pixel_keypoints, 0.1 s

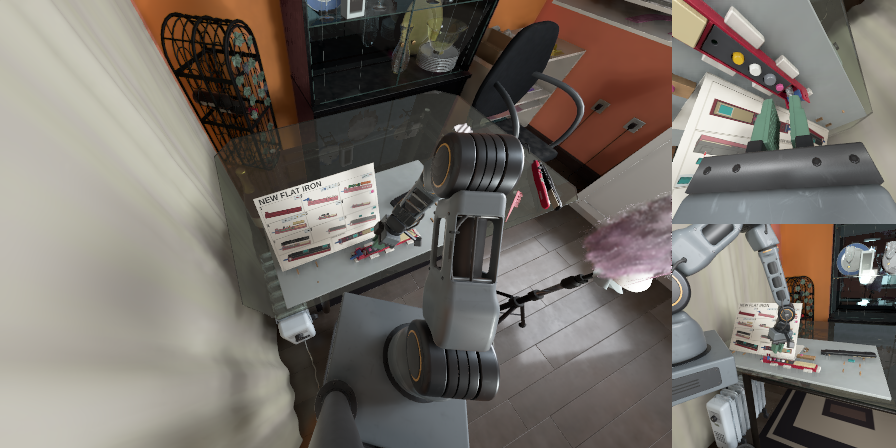R 153 67 825, -33 56 76, -13 77 -62, 15. Base. Head 12 58. Camera 828, 0 -53 -85

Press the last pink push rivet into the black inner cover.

R568496504549517504546527503
